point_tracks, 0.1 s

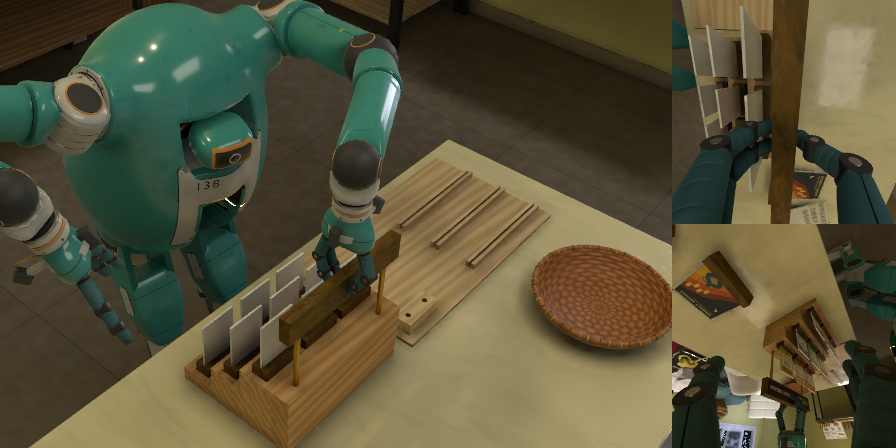R -318 107 1301, 41 60 68, -31 -61 73, 126, tips 0 -75 146, 12 74 147, -12 74 147. L 12 92 1439, -7 75 65, 76 46 -45, 16, tips 0 18 145, 12 -16 146, -12 -16 147. Base. Camera 2025, 5 -77 -64
0: (63.8, 248.7, 1.219)
1: (122.0, 332.5, 1.248)
2: (108.6, 264.4, 1.354)
3: (0.000, -0.075, 0.146)
4: (0.012, 0.074, 0.147)
5: (-0.012, 0.074, 0.147)
10: (348.7, 223.7, 1.361)
11: (351.1, 286.0, 1.431)
12: (333.7, 274.7, 1.447)
13: (0.000, 0.018, 0.145)
14: (0.012, -0.016, 0.146)
15: (-0.012, -0.016, 0.147)
base: (0.000, 0.000, 0.000)

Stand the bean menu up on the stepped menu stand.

0: (63.9, 249.0, 1.219)
1: (122.2, 332.8, 1.248)
2: (108.7, 264.7, 1.354)
10: (348.5, 224.9, 1.362)
11: (351.5, 287.3, 1.431)
12: (332.9, 275.3, 1.449)
13: (0.000, 0.020, 0.145)
14: (0.012, -0.018, 0.146)
15: (-0.012, -0.018, 0.147)
